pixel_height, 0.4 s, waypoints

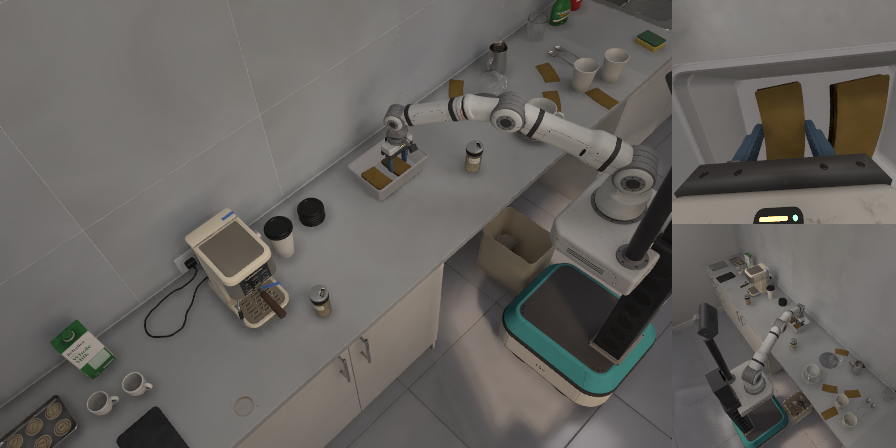R 65 1508 1388, 0 100 -1, -76 0 -65, 58. Base. Camera 1534, -8 80 60, 99 11 0

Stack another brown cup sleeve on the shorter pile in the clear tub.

R396163026500500500515 B500500500
